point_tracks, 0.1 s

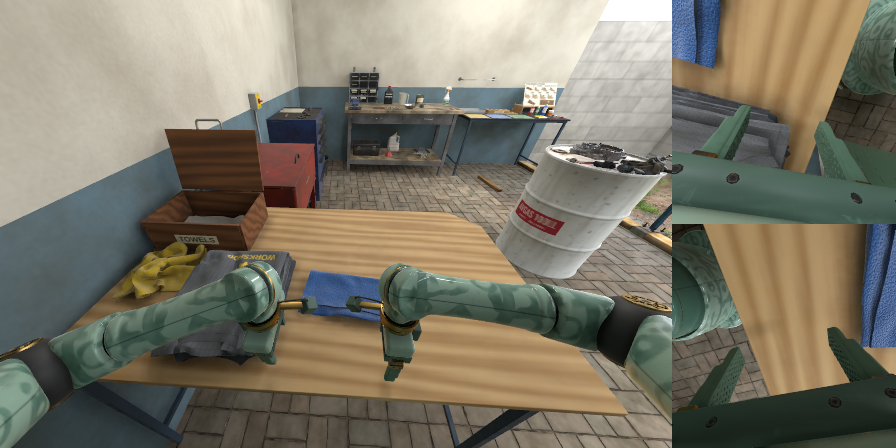R 112 277 492, -2 81 59, 8 -59 81, 90. L -133 254 494, 0 73 69, -7 69 -72, 70. Base. Head 0 36. Camera 1397, 0 -81 -59
0: (396.2, 318.7, 0.421)
1: (389.2, 377.8, 0.447)
2: (383.7, 325.0, 0.536)
10: (262.8, 314.1, 0.411)
11: (269.0, 361.6, 0.461)
12: (280.0, 318.1, 0.527)
base: (0.000, 0.000, 0.000)
head: (0.001, 0.628)

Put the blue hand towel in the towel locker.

0: (396.2, 318.2, 0.422)
1: (389.2, 377.3, 0.448)
2: (383.7, 324.7, 0.537)
10: (263.3, 313.6, 0.413)
11: (269.4, 361.1, 0.462)
12: (280.3, 317.7, 0.528)
base: (-0.047, 0.006, 0.020)
head: (0.002, 0.628)
